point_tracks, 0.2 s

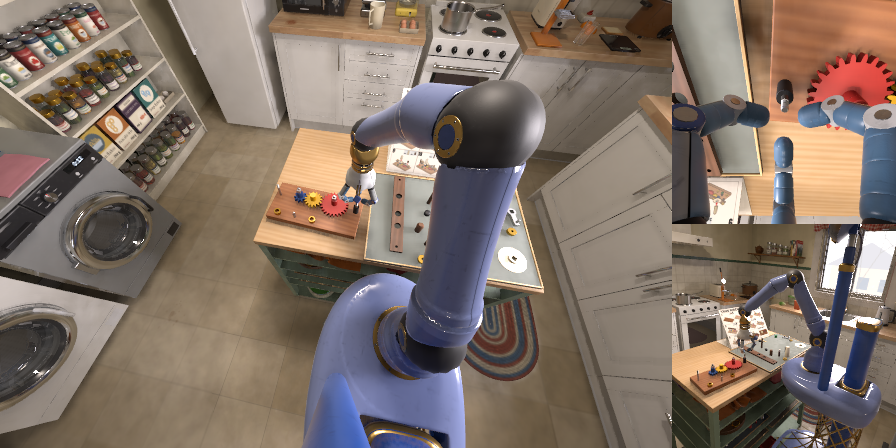R 72 -84 746, 0 51 86, -76 -56 33, 28, tips 0 -22 132, 19 11 132, -19 11 132. Base. Camera 712, 0 -50 -87
0: (360.2, 172.7, 0.642)
1: (362.5, 201.7, 0.738)
2: (351.0, 194.2, 0.753)
3: (0.000, -0.022, 0.132)
4: (0.019, 0.011, 0.132)
5: (-0.019, 0.011, 0.132)
base: (0.000, 0.000, 0.000)

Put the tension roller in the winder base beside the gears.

0: (360.5, 172.7, 0.642)
1: (362.7, 201.7, 0.738)
2: (351.2, 194.2, 0.753)
4: (0.020, 0.011, 0.133)
5: (-0.020, 0.011, 0.133)
base: (0.000, -0.018, 0.001)
